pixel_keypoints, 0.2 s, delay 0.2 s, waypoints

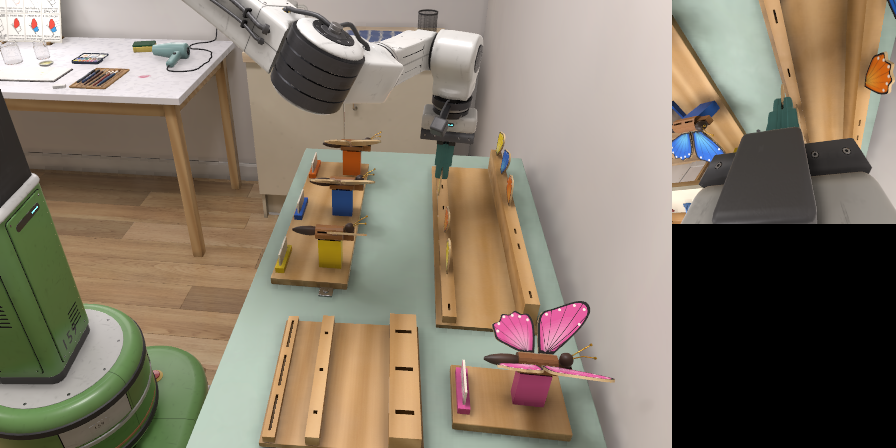R 204 -104 1070, -1 80 59, 98 13 -16, 2. Base. Camera 638, -2 -83 -56

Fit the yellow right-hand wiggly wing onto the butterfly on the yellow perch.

R601337442583418458591422458 B500500500
